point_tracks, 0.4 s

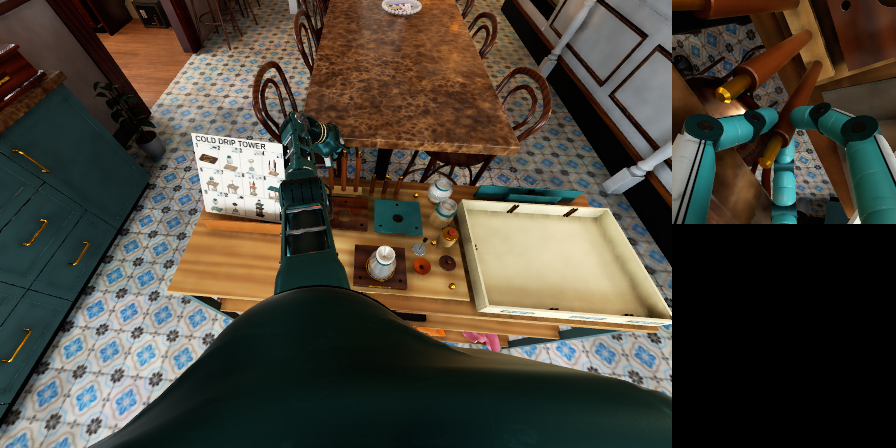R -19 -234 867, 12 22 97, -86 51 -1, 14, tips 0 -15 151, 13 8 151, -14 8 151. Base. Head -11 59. Camera 824, 0 -52 -85
0: (324.1, 137.6, 0.751)
1: (333.8, 154.2, 0.867)
2: (325.5, 159.1, 0.867)
3: (0.000, -0.015, 0.151)
4: (0.013, 0.008, 0.151)
5: (-0.014, 0.008, 0.151)
base: (0.000, 0.000, 0.000)
head: (-0.191, 1.024)

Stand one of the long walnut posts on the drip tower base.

0: (324.7, 129.3, 0.720)
1: (335.4, 147.0, 0.837)
2: (325.4, 153.0, 0.837)
3: (0.000, 0.010, 0.135)
4: (-0.019, -0.011, 0.124)
5: (0.019, -0.011, 0.123)
